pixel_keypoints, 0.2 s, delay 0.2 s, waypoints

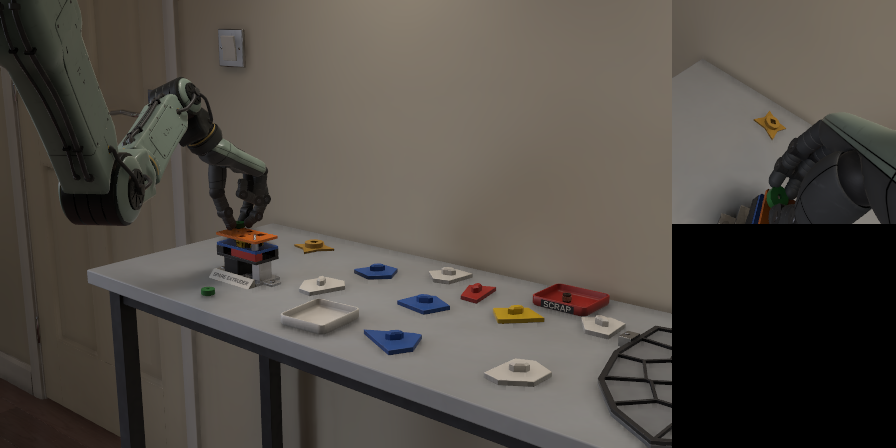R -183 -10 1694, 1 97 25, 81 -16 57, 14, tips 16 39 148, 32 73 150, 8 72 149, -14 52 68. Camera 499, -1 -97 -24

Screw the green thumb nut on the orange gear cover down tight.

R400396501397492503408490498t511519494i498491497m499492496r500500500
